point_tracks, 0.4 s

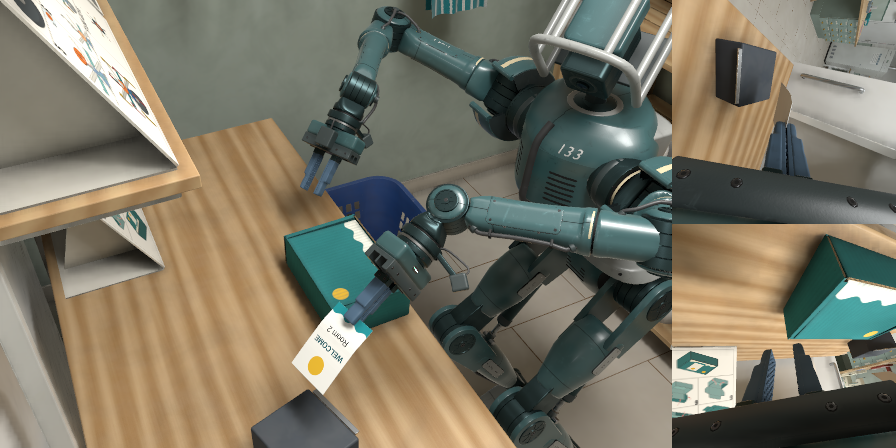R -45 -73 1421, -43 90 1, 81 39 -44, 23. L 28 133 1041, -67 74 -10, -41 -48 -77, 0. Base. Camera 1840, -2 -77 -64
0: (338.2, 130.3, 1.421)
1: (303.3, 181.7, 1.431)
2: (320.6, 189.6, 1.412)
10: (409.3, 253.4, 1.053)
11: (351.6, 312.7, 1.033)
12: (357.1, 318.0, 1.049)
base: (0.000, 0.000, 0.000)

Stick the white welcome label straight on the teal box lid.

0: (304.5, 134.6, 1.308)
1: (273.4, 189.4, 1.353)
2: (291.0, 200.7, 1.325)
10: (432.9, 210.4, 1.129)
11: (377.3, 263.0, 1.112)
12: (382.3, 268.9, 1.127)
